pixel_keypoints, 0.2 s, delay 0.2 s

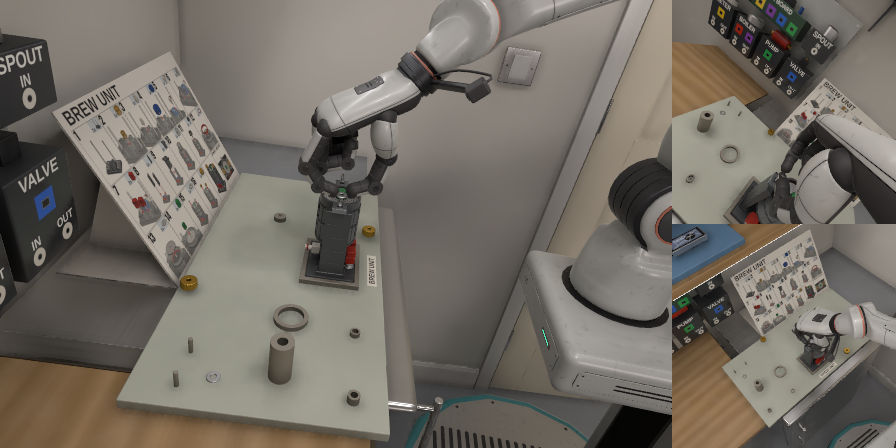R 7 -42 706, -16 85 50, -98 -7 -19, 1, tips 25 50 155, 26 82 157, 9 63 92, -14 60 82, -31 59 74. Base. Camera 1342, 12 -85 -51

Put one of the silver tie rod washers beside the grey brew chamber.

R518347502508460501498458503t500504499i501496498m500500500r500500500l501500500 B500500500
